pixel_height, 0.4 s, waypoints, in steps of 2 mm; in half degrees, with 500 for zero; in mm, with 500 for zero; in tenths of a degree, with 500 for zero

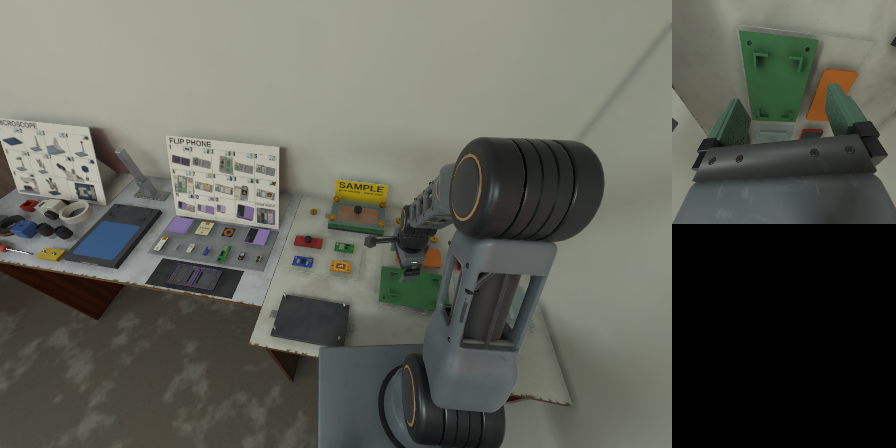R 187 641 388, 0 100 2, -11 -2 99, 94. Base. Camera 1583, 0 77 64, 100 0 0

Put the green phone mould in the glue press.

R396272452497533500500 B500500500
